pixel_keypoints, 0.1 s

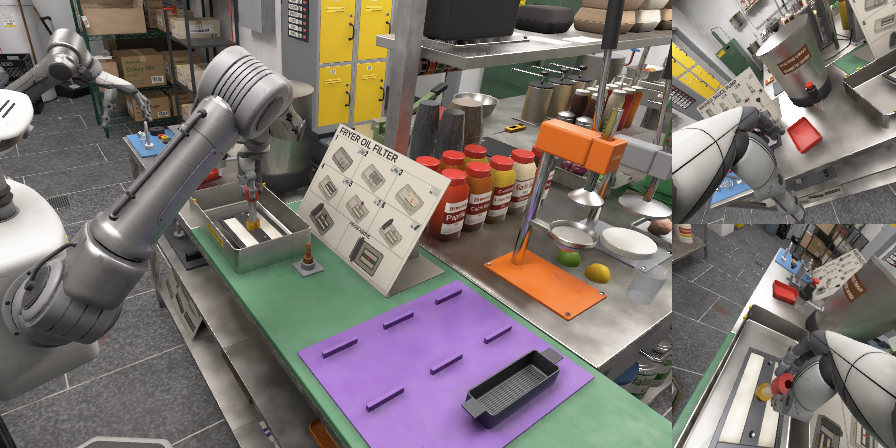R -218 -80 1162, 2 93 36, -33 -33 88, 29, tips 15 28 134, 27 69 135, 7 78 136, -11 68 132. L -600 -297 1320, -4 86 51, -72 33 -61, 104, tips 9 10 133, 25 -112 135, 7 -113 135, -11 -113 131. Base. Camera 676, 4 -86 -51

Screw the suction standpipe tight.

R411382501416457495412447506t499493500i497514500m500503499r500511500 L284282500 B500500500
